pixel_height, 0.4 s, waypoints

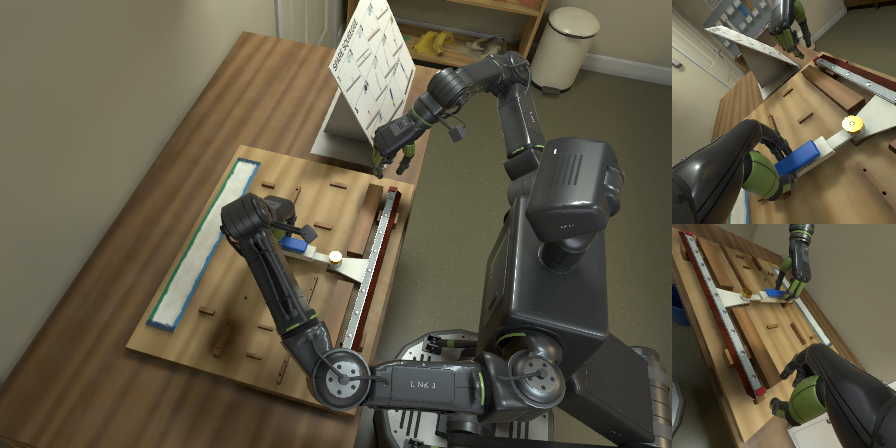R 152 860 809, 0 100 -1, -95 0 -30, 18, tips 15 24 124, 16 70 125, 6 43 74, -10 40 66, -21 39 60. L -78 874 630, -1 100 1, -29 1 -96, 22, tips 15 -27 124, 23 -64 125, 6 -64 125, -10 -43 56, -22 -41 51. Base. Camera 945, 3 79 61, 100 -4 0

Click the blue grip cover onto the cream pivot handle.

R389171084500500500499t500500500i500500500m500499500r500500499l500500499 L281239065500499500485t502484496i499508497m499507498r500501500l500500500 B500500500
